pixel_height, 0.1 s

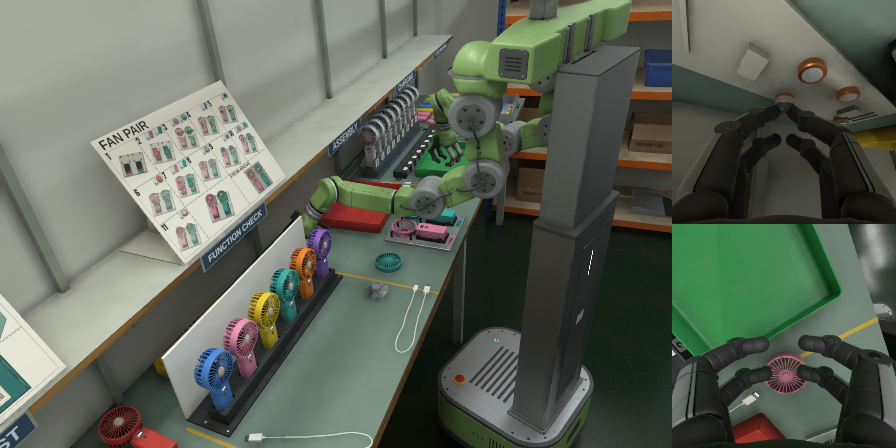R 344 833 1767, 9 99 6, 60 0 -80, 28, tips 18 -22 130, 18 22 130, -18 22 131, -18 -21 130. L -258 866 1320, -68 73 -5, 8 0 -100, 6, tips 18 10 148, 18 -12 148, -18 -10 146, -18 11 146. Base. Camera 913, -5 51 86, 99 10 0

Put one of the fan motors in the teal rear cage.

R445162080500500500499t500500500i500500500m500500500r500500500 L283247046500500500498t500500499i500502499m500505500r500496500 B500500500
